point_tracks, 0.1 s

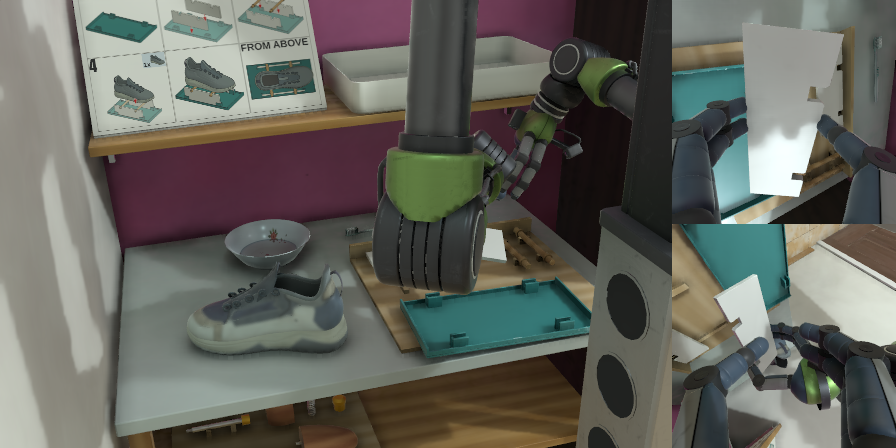R 287 -59 1214, -47 87 -16, 11 -12 -99, 30, tips 0 -24 145, 12 23 147, -12 23 147. L 171 15 1241, -17 68 71, 3 -72 69, 64, tips 0 40 145, 12 -41 147, -12 -41 147. Base. Camera 1458, -5 -90 -42
0: (535.7, 127.3, 1.232)
1: (500.5, 190.4, 1.238)
2: (510.7, 185.5, 1.189)
3: (0.000, -0.024, 0.145)
4: (0.012, 0.023, 0.147)
5: (-0.012, 0.023, 0.147)
10: (455.0, 181.5, 1.156)
11: (433.0, 214.4, 1.270)
12: (436.5, 250.0, 1.212)
13: (0.000, 0.040, 0.145)
14: (0.012, -0.041, 0.147)
15: (-0.012, -0.041, 0.147)
base: (0.000, 0.000, 0.000)

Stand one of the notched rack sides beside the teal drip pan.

0: (529.2, 128.0, 1.250)
1: (494.1, 186.9, 1.234)
2: (505.4, 176.7, 1.187)
4: (0.012, 0.022, 0.146)
10: (469.8, 174.7, 1.096)
11: (446.2, 196.4, 1.216)
12: (438.5, 230.0, 1.180)
13: (0.000, 0.017, 0.140)
14: (0.012, -0.020, 0.144)
15: (-0.012, -0.020, 0.144)
